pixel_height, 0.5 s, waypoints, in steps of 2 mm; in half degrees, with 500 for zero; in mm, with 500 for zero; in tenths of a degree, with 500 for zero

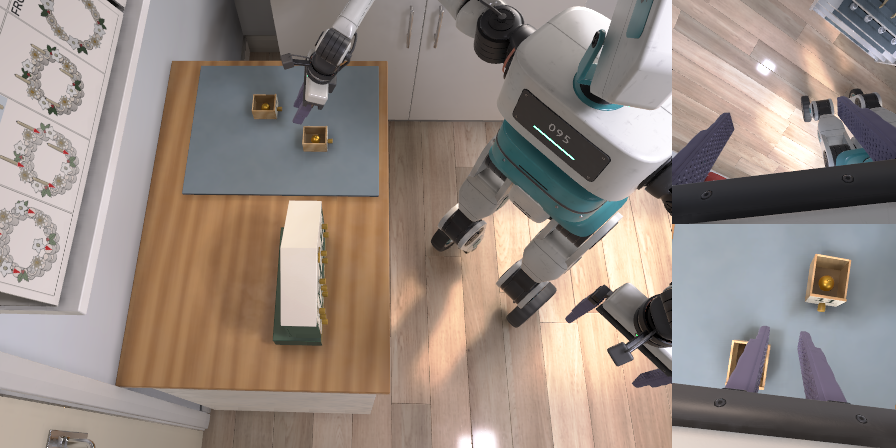R -135 1187 805, -37 93 1, 2 0 100, 36. L 414 943 169, 0 100 0, -65 0 76, 128. Base. Camera 2126, -3 92 39, 100 3 0

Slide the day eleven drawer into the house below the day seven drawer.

R288096461500501501500 L606346592500500500500 B500500500
